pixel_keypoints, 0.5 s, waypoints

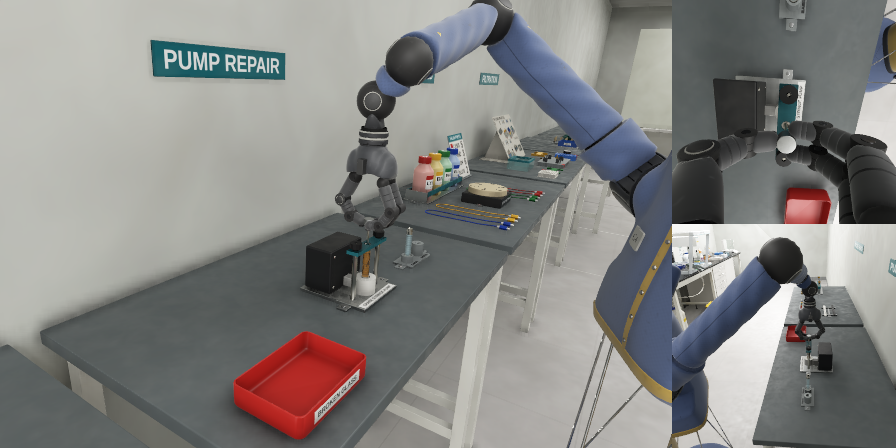R 68 6 980, -4 95 31, 84 21 -51, 9, tips 0 -17 158, 15 14 160, -15 13 159. Camera 1289, 4 -95 -31

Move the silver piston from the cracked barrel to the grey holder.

R540364483531447481540450486t500512494i500488495m500490496
